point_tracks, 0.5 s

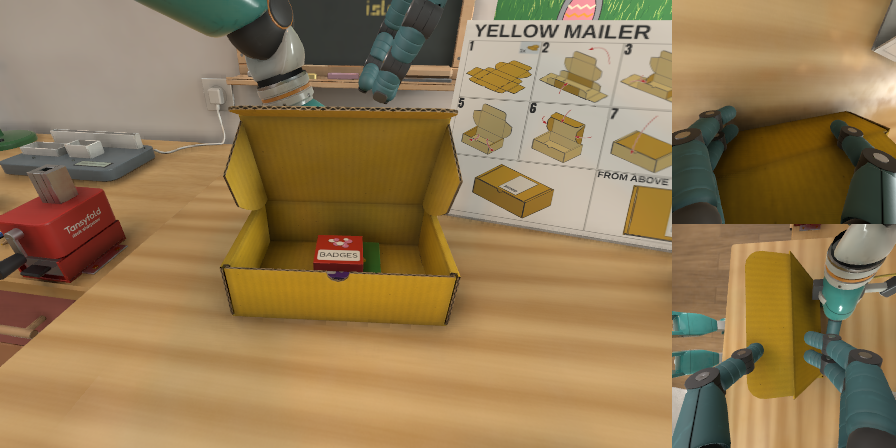R 41 -125 286, -42 82 38, 4 -41 91, 44, tips 0 -31 145, 12 30 147, -12 30 146. L -6 -18 452, 31 81 49, 94 -18 -29, 105, tips 0 62 146, 12 -60 147, -12 -60 147. Base. Head 0 32. Camera 267, 0 -85 -53
0: (461.2, -82.3, 0.240)
1: (386.2, 80.0, 0.257)
2: (379.4, 79.4, 0.316)
3: (0.000, -0.031, 0.145)
4: (0.012, 0.030, 0.147)
5: (-0.012, 0.030, 0.146)
10: (298.4, 126.2, 0.393)
11: (374.4, 200.4, 0.434)
12: (289.6, 218.1, 0.471)
13: (0.000, 0.062, 0.146)
14: (0.012, -0.060, 0.147)
15: (-0.012, -0.060, 0.147)
base: (0.000, 0.000, 0.000)
head: (0.001, 0.559)

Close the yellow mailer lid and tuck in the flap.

0: (451.6, -67.8, 0.248)
1: (379.2, 88.8, 0.265)
2: (373.9, 86.4, 0.324)
4: (0.012, 0.030, 0.146)
10: (298.3, 126.2, 0.394)
11: (374.5, 200.3, 0.434)
12: (289.4, 218.1, 0.471)
14: (0.012, -0.061, 0.147)
15: (-0.012, -0.061, 0.147)
